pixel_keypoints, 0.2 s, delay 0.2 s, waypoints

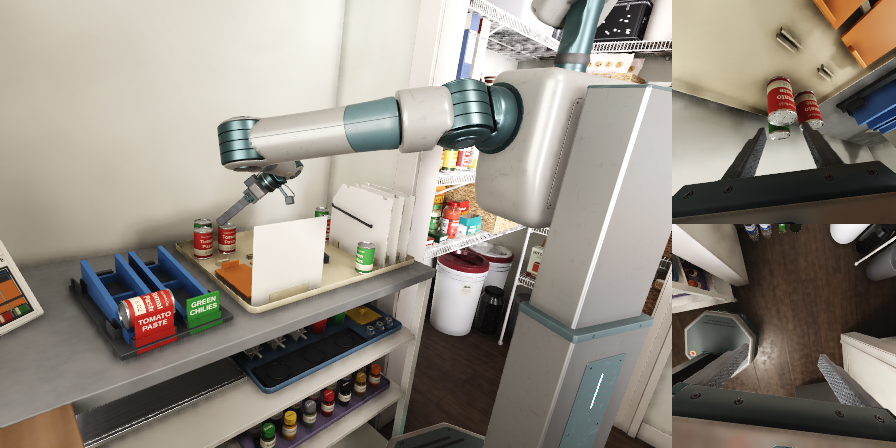R 800 28 1294, -10 95 29, 92 -3 40, 128. L -340 -20 1167, -77 59 21, -5 28 -96, 66. Base. Camera 467, 10 -95 -29

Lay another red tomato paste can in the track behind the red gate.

R741460500 L419462502386503502395491502 B500500500
